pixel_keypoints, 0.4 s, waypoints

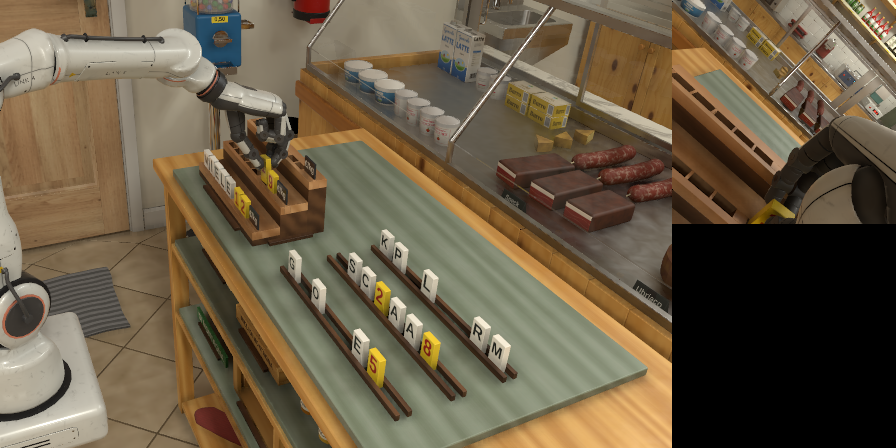R -147 -136 1466, 15 85 50, 85 -37 37, 7, tips 21 52 176, 34 81 178, 9 79 178, -15 61 79, -31 60 72. Base. Camera 784, 6 -86 -51

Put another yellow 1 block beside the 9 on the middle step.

R418326498425407503433402501t500518494i499493497m499491496r500501500l501499500
